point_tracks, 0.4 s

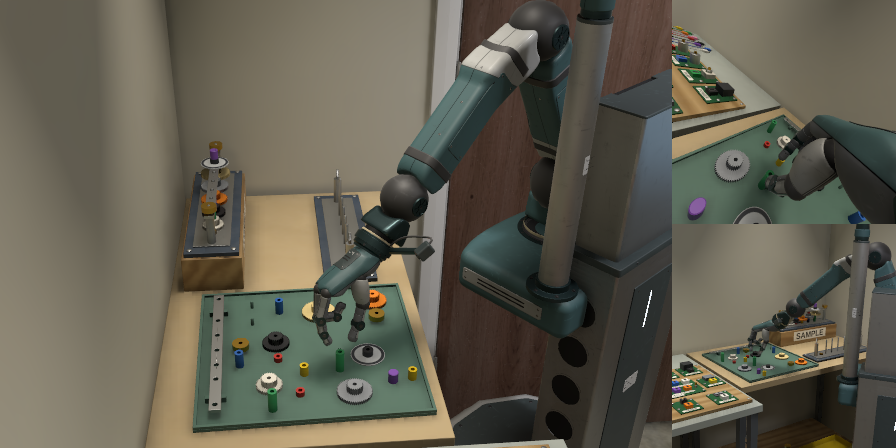R 7 174 1252, -2 97 24, -91 8 -40, 15, tips 15 26 125, 15 68 125, 7 44 74. Base. Camera 1641, 0 -87 -49
0: (340.5, 260.6, 1.223)
1: (349.3, 332.9, 1.259)
2: (328.9, 336.0, 1.245)
3: (0.015, 0.026, 0.125)
4: (0.015, 0.068, 0.125)
5: (0.007, 0.044, 0.074)
base: (0.000, 0.000, 0.000)

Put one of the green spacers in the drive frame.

0: (338.5, 268.7, 1.196)
1: (347.5, 332.7, 1.257)
2: (329.3, 340.2, 1.238)
3: (0.015, 0.025, 0.124)
